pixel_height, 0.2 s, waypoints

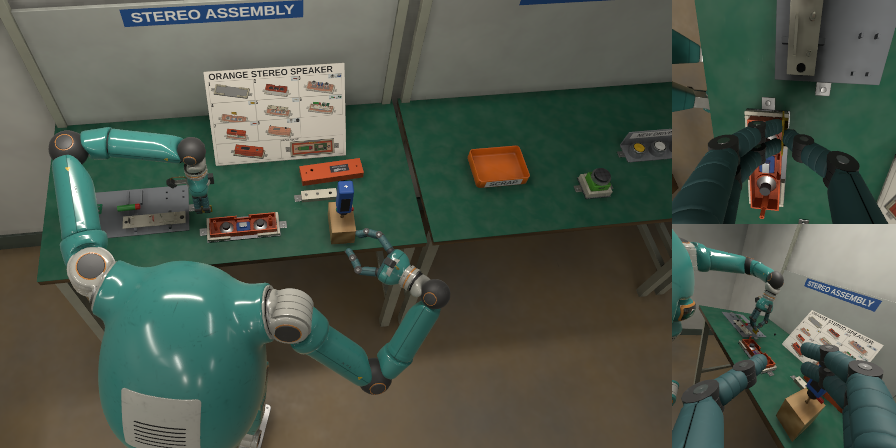R 121 1347 750, -79 7 60, 52 -43 74, 35, tips 0 -26 145, 12 25 146, -12 25 146. L -305 1495 949, 0 100 -6, -14 6 99, 0, tips 0 6 145, 12 -8 146, -12 -8 147. Base. Camera 1591, 4 86 51, 100 -5 0

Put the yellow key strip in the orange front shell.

R356243245500500500501t500500500i500500500m500500500 L221204095500500499501t500487494i500510496m500510495 B500500500
